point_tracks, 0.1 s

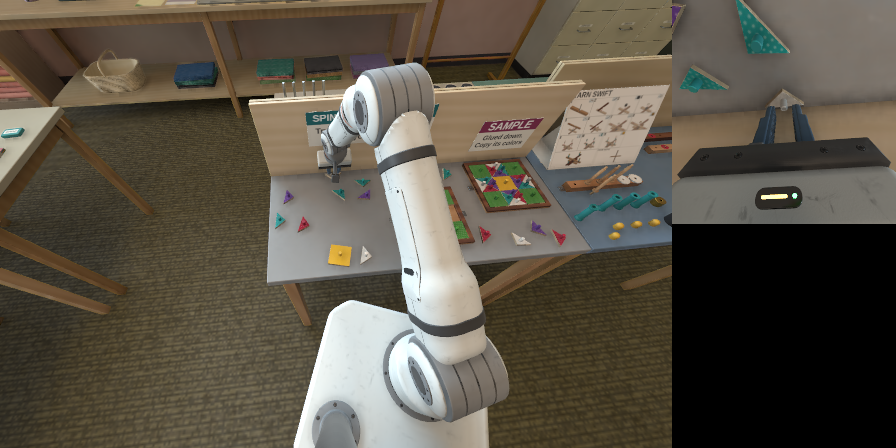R -10 -199 943, -4 18 98, -99 10 -6, 22. Base. Camera 736, 0 -54 -84
0: (333.6, 154.8, 0.825)
1: (338.0, 168.8, 0.944)
2: (326.8, 169.7, 0.941)
base: (0.000, 0.000, 0.000)

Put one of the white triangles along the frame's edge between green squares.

0: (333.6, 155.4, 0.829)
1: (338.0, 169.3, 0.948)
2: (326.8, 170.2, 0.945)
base: (0.000, 0.000, 0.001)
